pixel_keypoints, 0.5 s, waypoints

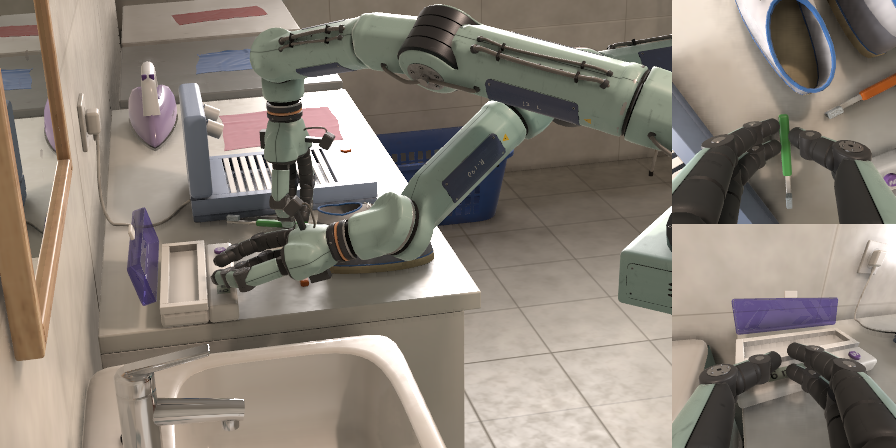R -163 72 1694, -91 25 33, 22 -39 90, 6, tips 0 -15 176, 15 13 178, -15 14 178. L -77 -15 1940, 5 92 38, -28 38 -88, 10, tips 0 17 177, 15 -15 178, -15 -15 178. Camera 759, -5 -92 -38

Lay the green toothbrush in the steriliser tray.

R463541500389574501395565499t500500500i500500500m500500500 L425362466429463473426457469t500494498i500504499m500505499
